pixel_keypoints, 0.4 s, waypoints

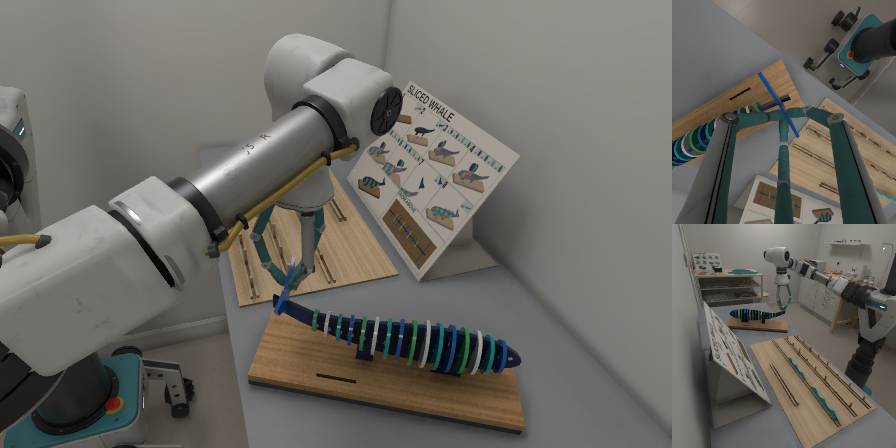R -65 81 609, -13 80 58, -37 -59 72, 1, tips 0 -5 198, 9 5 200, -4 2 198. Base. Camera 1429, 5 -81 -59

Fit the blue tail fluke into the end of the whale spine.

R461491515458600508453581515t500511496i482489492m515492493 B499500500
